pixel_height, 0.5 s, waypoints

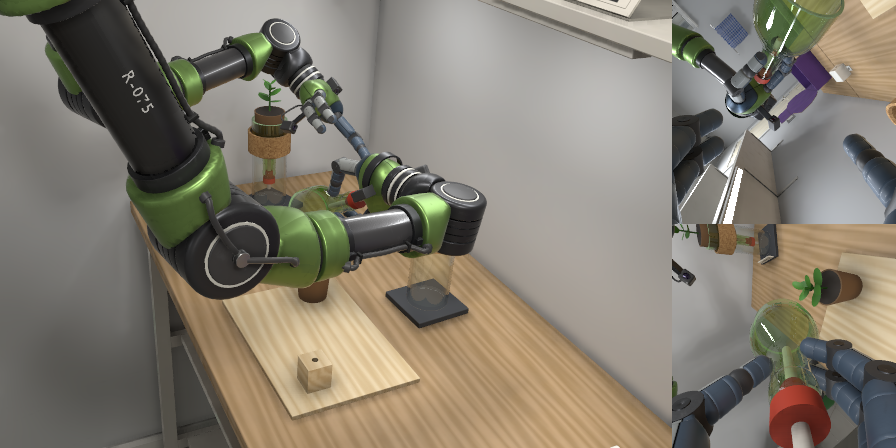R 32 510 1001, -48 58 66, 44 81 -39, 21, tips 0 -17 143, 12 21 146, -12 20 146. L 39 459 1129, 38 23 -90, 62 66 43, 94, tips 0 56 146, 12 -55 147, -12 -55 147. Camera 778, 3 48 88, 100 -5 0

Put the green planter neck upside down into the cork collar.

R364170323538517529485t500528484i500473488m500474489 L335130337474496491500t500500500i500500500m500500500
